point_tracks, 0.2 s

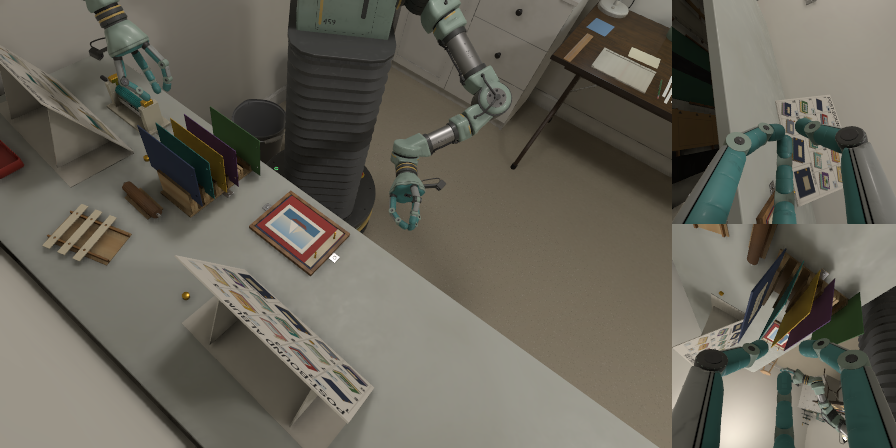R -424 -317 990, 36 78 51, 59 -61 52, 40, tips 0 -28 147, 24 14 147, -24 14 146. L 186 0 1087, -6 86 -51, 30 -47 -83, 9, tips 0 23 147, 7 -3 146, -7 -3 146. Base. Camera 968, 12 -56 -82
0: (123.0, 36.6, 0.929)
1: (143.7, 93.8, 0.974)
2: (164.7, 82.5, 1.005)
3: (0.000, -0.028, 0.147)
4: (0.024, 0.014, 0.147)
5: (-0.024, 0.014, 0.146)
10: (406.0, 185.2, 1.148)
11: (409.8, 220.4, 1.075)
12: (404.7, 225.8, 1.099)
13: (0.000, 0.023, 0.147)
14: (0.007, -0.003, 0.146)
15: (-0.007, -0.003, 0.146)
base: (0.000, 0.000, 0.000)

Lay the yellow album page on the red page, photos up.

0: (122.5, 39.2, 0.928)
1: (143.4, 96.4, 0.974)
2: (164.3, 84.9, 1.005)
3: (0.000, -0.029, 0.147)
4: (0.025, 0.013, 0.147)
10: (405.5, 186.8, 1.147)
11: (409.1, 222.4, 1.075)
12: (404.3, 227.3, 1.098)
13: (0.000, 0.023, 0.146)
14: (0.005, -0.003, 0.146)
15: (-0.005, -0.003, 0.145)
base: (-0.021, 0.013, -0.024)
